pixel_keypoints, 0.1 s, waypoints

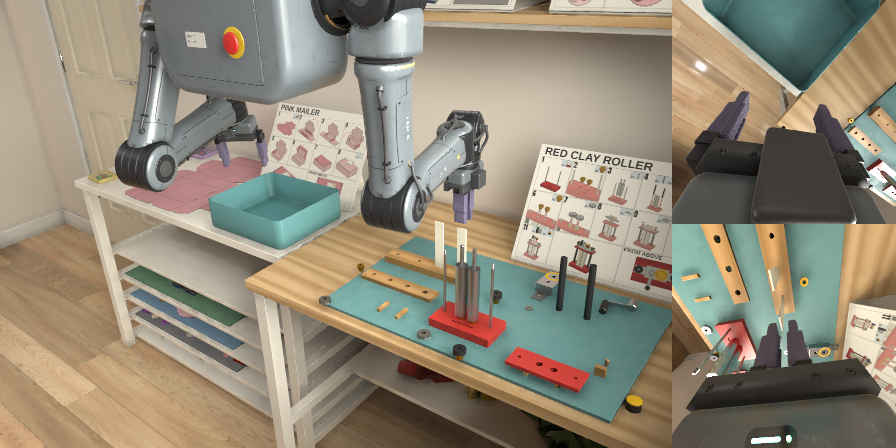R 291 -19 1398, 7 90 43, 64 -37 67, 15. L -236 -166 1595, 13 76 64, 98 1 -21, 94. Base. Camera 783, -7 -90 -43

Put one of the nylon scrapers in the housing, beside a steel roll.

R626422502621500503628492502 L398344500 B499500500
